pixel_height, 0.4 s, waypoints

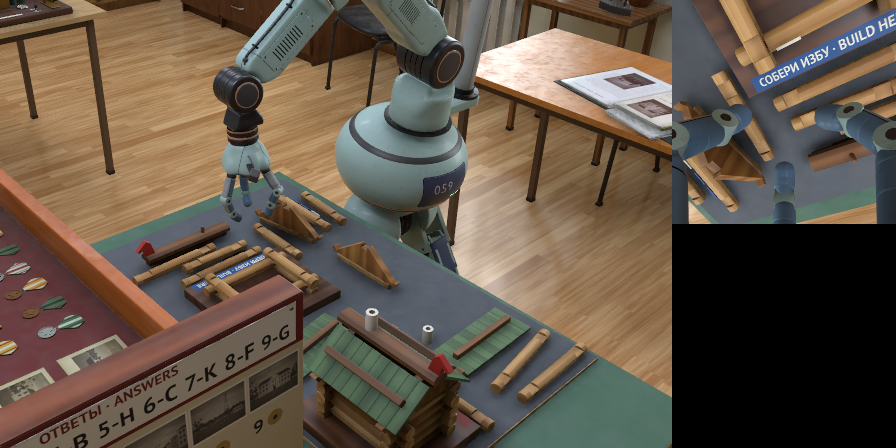R -153 833 1402, 6 100 -3, -97 7 24, 55, tips 0 -36 146, 30 17 146, -30 18 147. Base. Camera 965, 1 53 85, 100 -2 0

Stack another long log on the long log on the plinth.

R198214103500550498499t500500500i500500500m501500499 B500500500
